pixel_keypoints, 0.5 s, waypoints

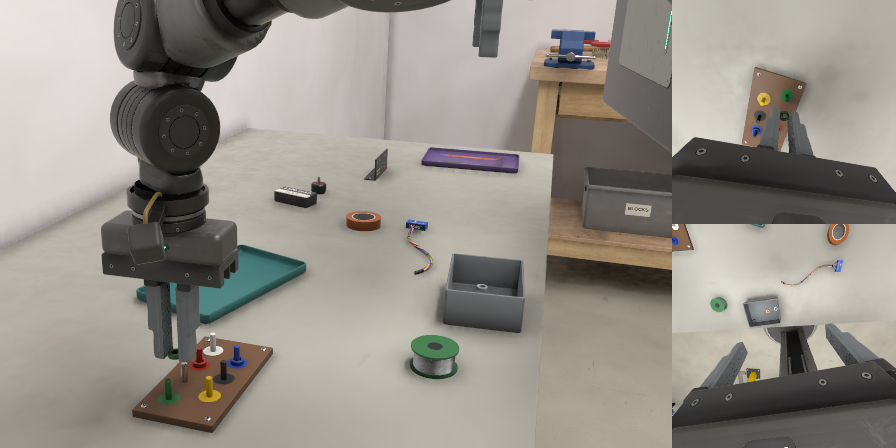R 179 -219 888, -2 94 33, 12 -32 94, 110. L -150 112 689, -3 94 33, -98 -10 20, 13. Camera 393, 2 -94 -33

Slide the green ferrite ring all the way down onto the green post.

R656105499651235499643220499 L325523481318701482346707484
